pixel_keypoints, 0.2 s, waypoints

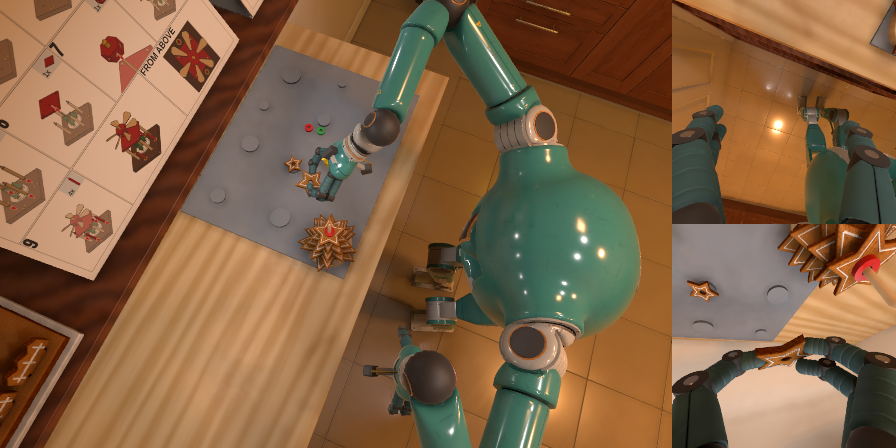R -59 -97 930, -64 39 66, 10 89 -43, 31, tips 0 -26 130, 12 24 131, -12 19 129. L 127 290 780, -2 31 95, 10 -94 31, 126, tips 0 75 145, 12 -74 147, -12 -74 147. Base. Camera 1058, 2 -31 -95

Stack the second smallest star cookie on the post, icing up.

R518423463482450463483470470t500503499i500495498m500500500 L575720500 B500500500
